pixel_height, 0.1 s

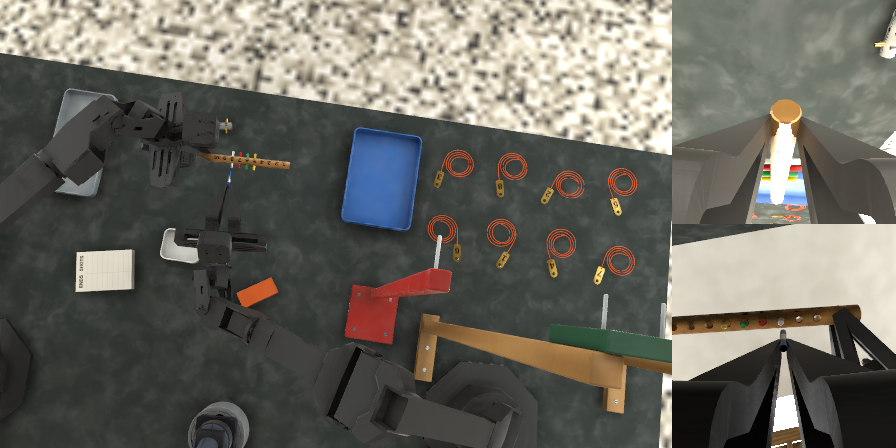R -186 848 194, 5 10 99, -99 -12 6, 3. L -225 847 254, 42 91 -1, 7 -2 100, 13. Camera 965, 0 99 16, 100 0 0

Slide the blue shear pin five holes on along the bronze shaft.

R223188117500500500498 L206155118500500500495
